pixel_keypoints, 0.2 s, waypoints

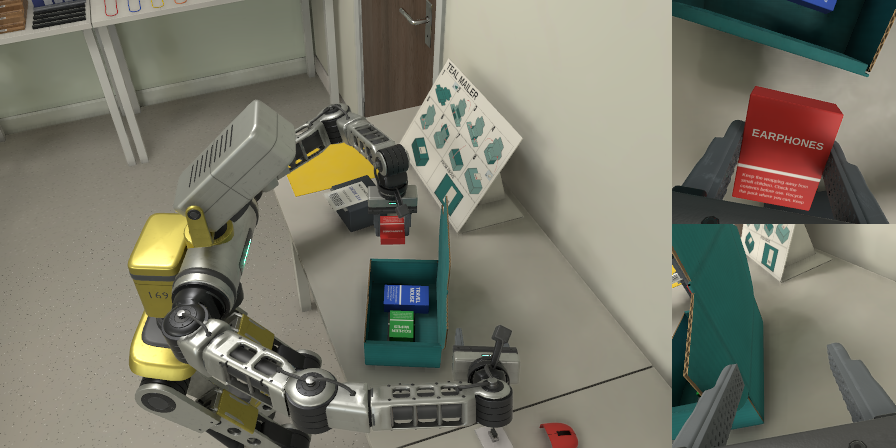R 271 212 1242, 10 -35 93, 99 1 -11, 66. L 135 14 1571, 6 73 68, -100 2 6, 57. Base. Camera 1187, -6 -74 -67

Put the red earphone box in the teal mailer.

R648719500 L559472475544530477574531475 B500500500
